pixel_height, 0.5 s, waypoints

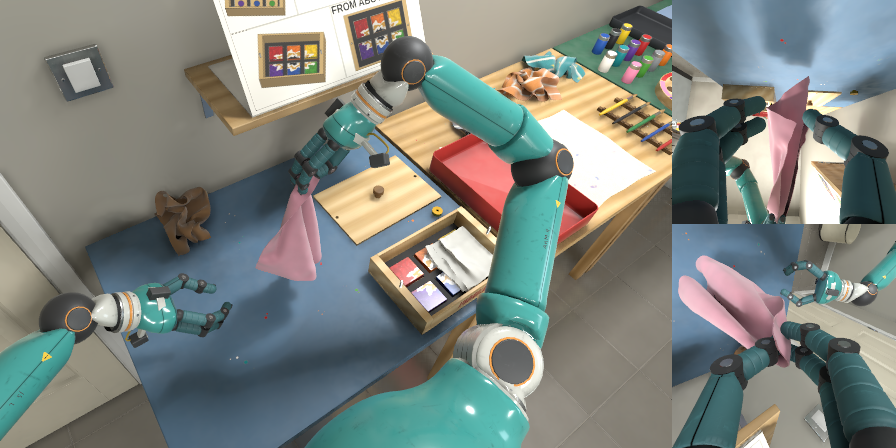R -34 517 501, -62 74 -28, -49 -64 -59, 0, tips 0 -3 145, 12 5 146, -12 1 147. L -191 717 395, 68 58 46, -56 0 83, 36, tips 0 27 146, 12 -26 146, -12 -26 146. Base. Camera 862, 3 78 63, 100 -3 0

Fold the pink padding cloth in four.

R302180345t500524485i500481491m500482489 L214299145500500500501t500500499i500500500m500500500 B500500500
